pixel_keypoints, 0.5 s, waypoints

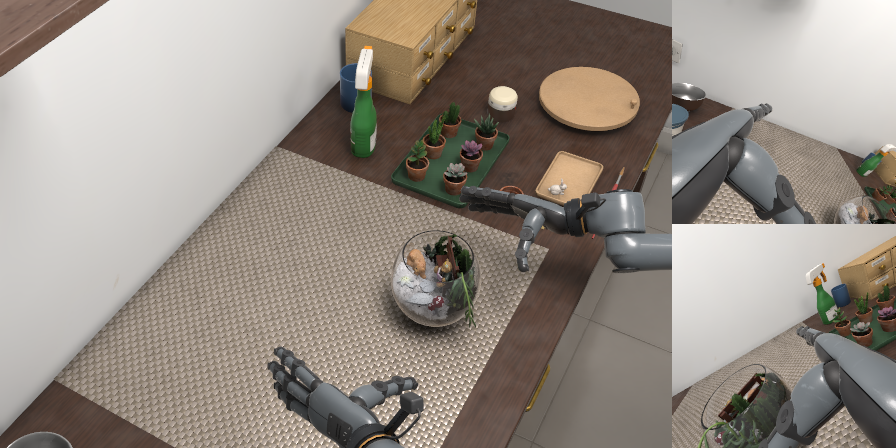R 263 25 1454, -79 61 3, -46 -63 62, 96, tips 17 -37 106, 34 145 94, 6 153 102, -22 144 97. L 22 200 1147, 26 -33 91, 96 19 -20, 96, tips 23 34 111, 33 -144 96, 6 -153 101, -22 -142 99. Camera 1206, -2 -70 -72

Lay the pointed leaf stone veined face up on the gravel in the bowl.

R697479506661575507624510506t500500501i500500500m500500500r500499501 L492788500t500500500i500498498m500500500r500500500
